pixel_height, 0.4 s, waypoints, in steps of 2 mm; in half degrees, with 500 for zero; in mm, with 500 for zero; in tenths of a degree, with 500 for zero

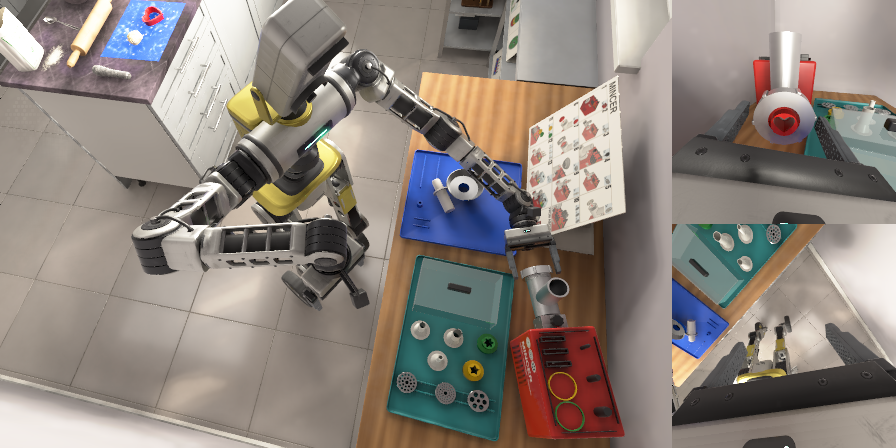R -69 816 252, 0 100 0, -68 0 -73, 110. L 423 1114 359, 5 -3 -100, -98 21 -5, 92. Base. Camera 2076, -8 90 42, 100 9 0

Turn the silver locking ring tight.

R337281630 L535268480521506480500 B500500500
